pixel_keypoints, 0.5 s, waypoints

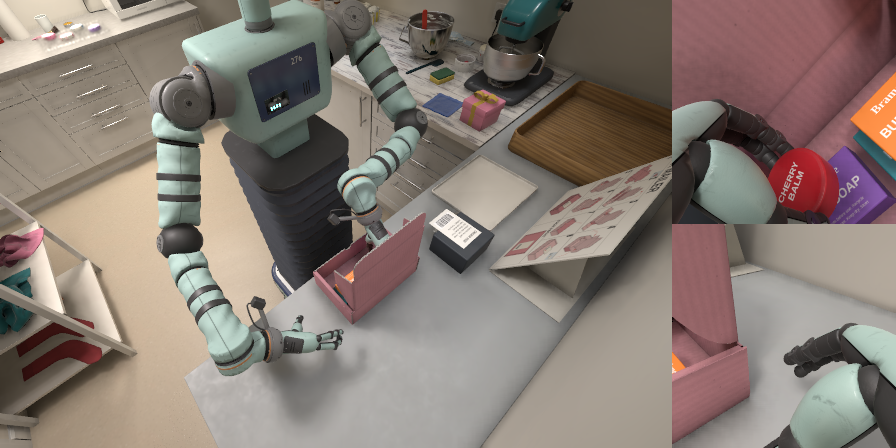R -38 234 710, 35 -6 94, 91 26 -32, 81, tips 13 -10 103, 18 89 104, 3 89 105. L 113 86 818, 8 59 80, -63 -59 50, 46, tips 14 -9 104, 18 -68 105, 3 -67 105. Base. Camera 1676, -7 -60 -79

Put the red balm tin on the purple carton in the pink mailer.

R458685500t500501500i500499500m500500500 L543517532535546523549564532t500488499i499507499m500504499 B500500500
